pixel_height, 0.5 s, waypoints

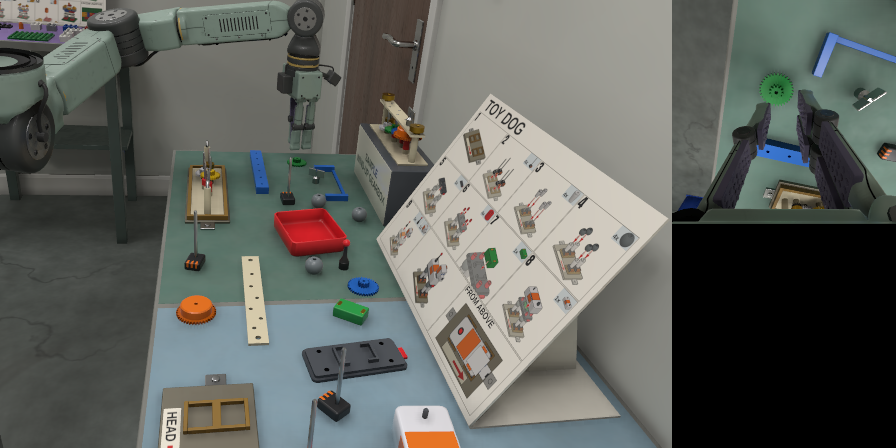R -39 434 1208, 0 100 -1, 46 -1 -89, 26. Base. Camera 497, 5 46 89, 100 -10 0

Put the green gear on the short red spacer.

R298140052501507499500 B500500500
